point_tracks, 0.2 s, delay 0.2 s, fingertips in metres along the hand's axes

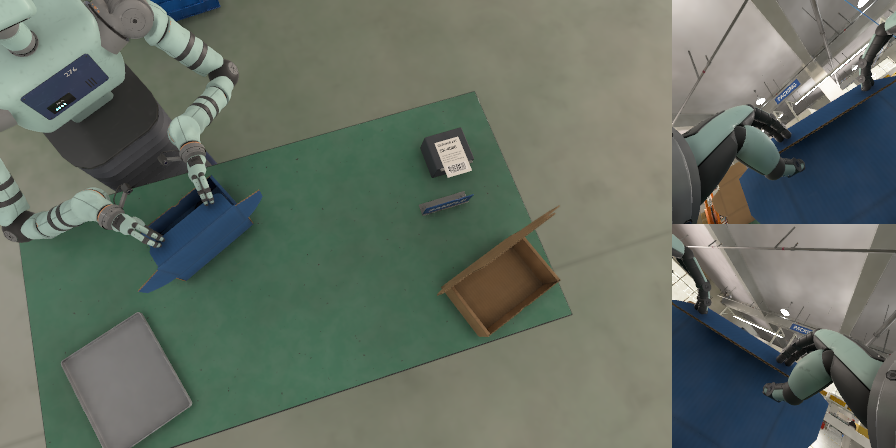R -440 37 1066, 79 47 39, 36 16 -92, 36, tips 13 15 104, 18 60 105, 3 66 104. L -329 -62 1091, 29 92 28, -36 -17 92, 35, tips 13 -15 104, 18 -61 105, 4 -66 105. Base. Camera 1259, 0 -25 -97
0: (110.2, 214.8, 1.019)
1: (158.4, 235.7, 1.092)
2: (158.0, 240.0, 1.041)
3 thumb: (0.013, 0.015, 0.104)
4 index: (0.018, 0.060, 0.105)
5 middle: (0.003, 0.066, 0.104)
10: (187.8, 153.5, 1.058)
11: (204.9, 197.6, 1.117)
12: (206.7, 200.1, 1.066)
13 thumb: (0.013, -0.015, 0.104)
14 index: (0.018, -0.061, 0.105)
15 middle: (0.004, -0.066, 0.105)
base: (0.000, 0.000, 0.000)

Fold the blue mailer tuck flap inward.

0: (107.2, 211.2, 1.018)
1: (155.6, 232.1, 1.093)
2: (155.3, 236.6, 1.041)
3 thumb: (0.013, 0.015, 0.105)
4 index: (0.018, 0.063, 0.106)
5 middle: (0.004, 0.067, 0.105)
10: (184.9, 150.0, 1.056)
11: (201.9, 193.9, 1.118)
12: (204.0, 196.8, 1.067)
13 thumb: (0.013, -0.016, 0.104)
14 index: (0.018, -0.063, 0.105)
15 middle: (0.003, -0.067, 0.104)
